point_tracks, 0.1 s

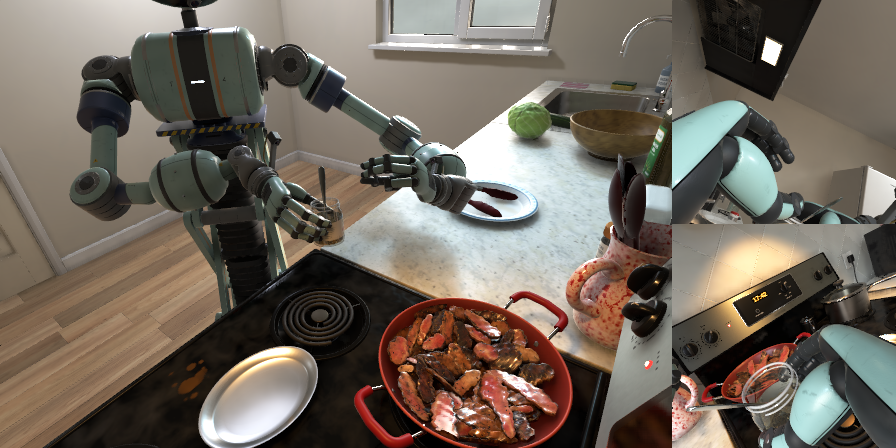R -19 -11 713, 90 43 7, -11 39 -92, 53, tips 15 12 125, 21 80 125, 4 80 125, -13 78 121. L 60 -91 719, -100 6 1, 3 27 96, 31, tips 15 -24 124, 23 -70 125, 6 -70 125, -10 -40 66. Camera 518, -6 -85 -52
0: (265.4, 189.0, 0.704)
1: (327.3, 210.1, 0.746)
2: (321.9, 224.8, 0.679)
3: (0.015, 0.012, 0.125)
4: (0.021, 0.080, 0.125)
5: (0.004, 0.080, 0.125)
6: (-0.013, 0.078, 0.121)
10: (431.5, 169.9, 0.717)
11: (366.5, 179.4, 0.743)
12: (367.9, 168.6, 0.694)
13: (0.015, -0.024, 0.124)
14: (0.023, -0.070, 0.125)
15: (0.006, -0.070, 0.125)
16: (-0.010, -0.040, 0.066)

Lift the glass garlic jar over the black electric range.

0: (260.8, 186.1, 0.699)
1: (323.1, 209.9, 0.729)
2: (317.0, 221.2, 0.676)
3: (0.017, 0.041, 0.118)
4: (0.020, 0.062, 0.123)
5: (0.004, 0.070, 0.123)
6: (-0.012, 0.074, 0.121)
10: (429.6, 169.9, 0.717)
11: (364.7, 179.5, 0.743)
12: (366.0, 168.6, 0.694)
13: (0.015, -0.023, 0.124)
16: (-0.010, -0.040, 0.067)
